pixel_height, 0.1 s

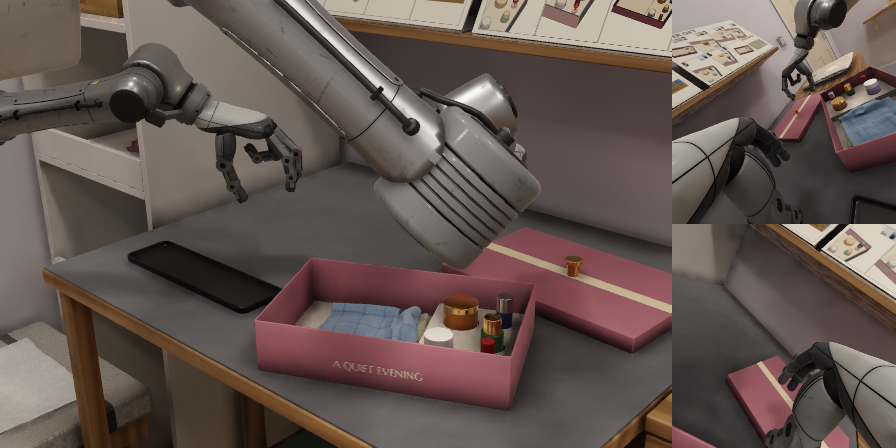R 198 452 1141, 6 99 16, 40 -17 90, 59, tips 12 13 134, 26 89 135, 7 89 135, -11 44 71. L -119 441 1263, 25 97 0, -97 25 -2, 59, tips 12 -14 134, 25 -88 136, 7 -88 135, -11 -44 71. Base. Camera 595, -1 37 93, 100 3 0

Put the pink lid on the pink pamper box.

R510220130496504502489t501506500i500493500m500493500r500500500 L264186154500500500501t499500500i500500500r500500500 B500500500
